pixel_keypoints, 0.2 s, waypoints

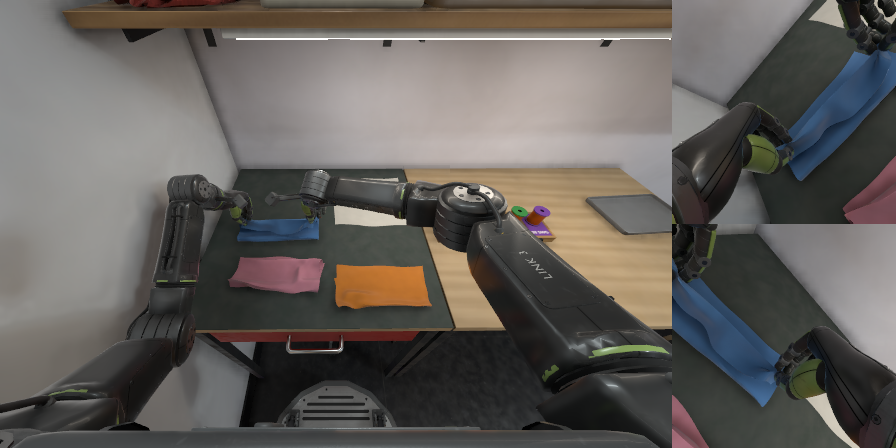R -79 -17 723, 1 68 73, -24 -71 66, 0, tips 15 40 123, 21 55 125, 4 56 124, -12 51 122, -28 53 109. L -277 -9 718, -1 69 72, -24 70 -67, 1, tips 17 -42 122, 21 -57 125, 4 -58 125, -12 -53 122, -27 -55 109. Base. Head 0 49. Camera 1414, 0 -66 -75

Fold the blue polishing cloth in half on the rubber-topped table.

R470444529474493524474489516t501508497i499491497m500499499r500500500 L400447527409496524412492515t499492497i500506498m501503498r500500500l500500500 B500500500
